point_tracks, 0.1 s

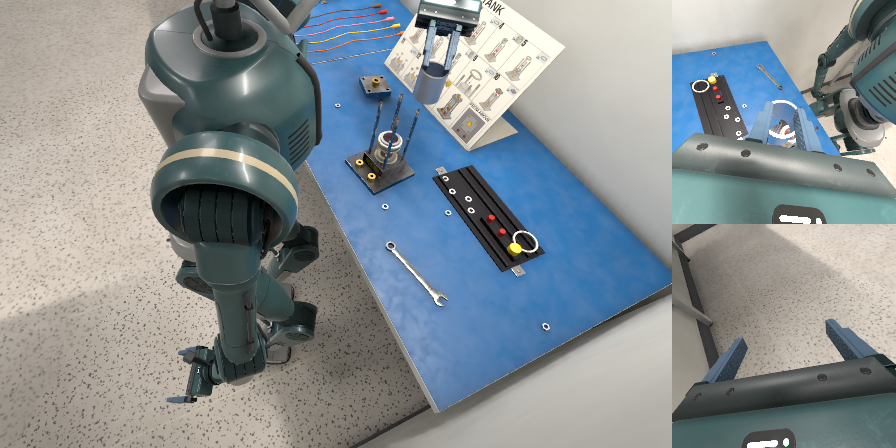R -436 419 988, -87 27 42, 1 -84 55, 110. L 193 -306 686, -21 98 3, -98 -21 4, 30. Base. Camera 1568, 9 -54 -84
0: (208.4, 370.6, 0.937)
1: (171.2, 400.8, 0.952)
2: (183.0, 350.4, 1.023)
10: (449.3, 1.0, 0.682)
11: (422.8, 60.7, 0.687)
12: (448.5, 65.7, 0.685)
base: (0.000, 0.000, 0.000)

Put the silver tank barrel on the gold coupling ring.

0: (208.3, 370.6, 0.937)
1: (171.2, 400.8, 0.952)
2: (183.0, 350.4, 1.023)
10: (430.7, 5.2, 0.679)
11: (403.6, 65.0, 0.683)
12: (431.2, 70.2, 0.680)
